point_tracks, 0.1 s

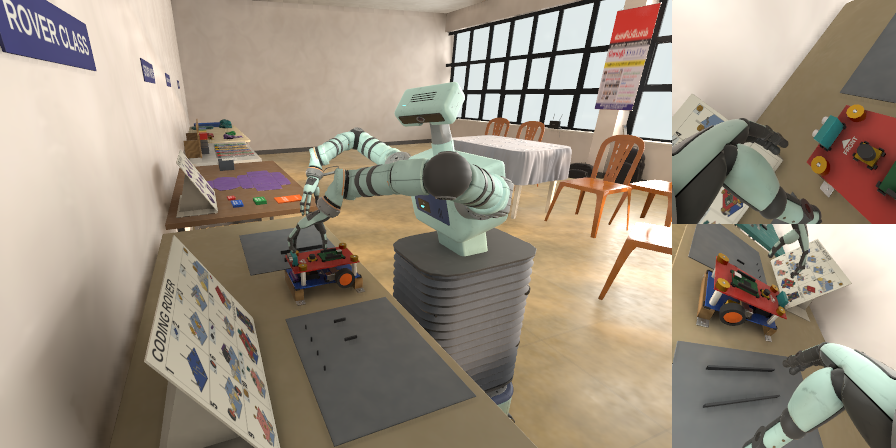R -90 -57 1305, 1 94 35, -42 32 -85, 81, tips 13 -11 103, 20 89 104, 5 90 106. L -72 63 966, 1 93 38, 99 -6 11, 71, tips 13 2 104, 20 -81 106, 5 -82 105. Base. Camera 560, -1 -94 -35
0: (309.5, 175.7, 1.263)
1: (317.0, 203.9, 1.348)
2: (304.0, 211.7, 1.263)
3: (0.013, -0.011, 0.103)
4: (0.020, 0.089, 0.104)
5: (0.005, 0.090, 0.106)
10: (306.8, 204.6, 0.920)
11: (325.2, 244.9, 0.971)
12: (291.9, 247.1, 0.961)
13: (0.013, 0.002, 0.104)
14: (0.020, -0.081, 0.106)
15: (0.005, -0.082, 0.105)
base: (0.000, 0.000, 0.000)

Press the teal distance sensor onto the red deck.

0: (309.5, 175.8, 1.263)
1: (317.0, 203.9, 1.348)
2: (303.9, 211.7, 1.263)
5: (0.005, 0.089, 0.105)
10: (324.7, 209.7, 0.881)
11: (345.2, 252.9, 0.923)
12: (306.9, 252.8, 0.927)
13: (0.013, 0.011, 0.103)
14: (0.020, -0.089, 0.105)
15: (0.005, -0.089, 0.105)
